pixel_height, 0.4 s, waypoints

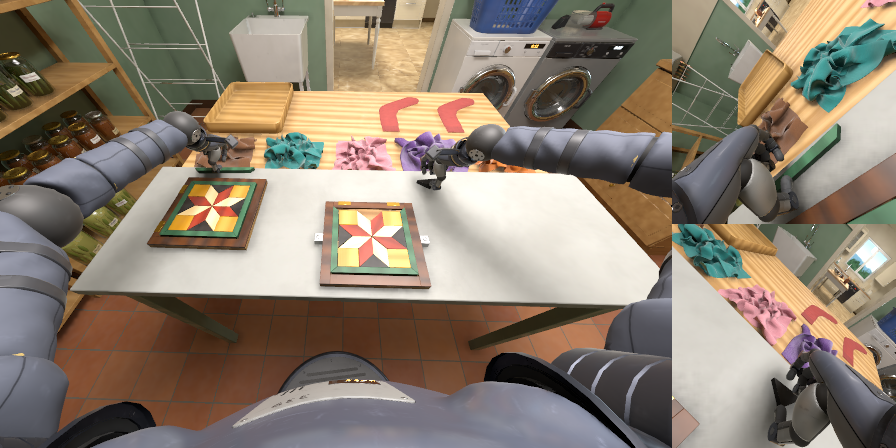R 279 470 518, -1 100 -1, -18 0 98, 24, tips 16 20 106, 16 74 107, 6 44 74, -10 40 66, -21 39 60. L -377 477 597, -20 98 2, -4 1 -100, 12, tips 17 -27 106, 17 -65 108, 6 -44 74, -10 -40 66, -21 -39 59. Camera 501, 0 80 60, 100 0 0

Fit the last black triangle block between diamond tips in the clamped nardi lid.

R429180020500509500499t500500500i500500500m500500499l499500499 L221166021500500500497t501498501i500500500m500500500r500500500l500500500
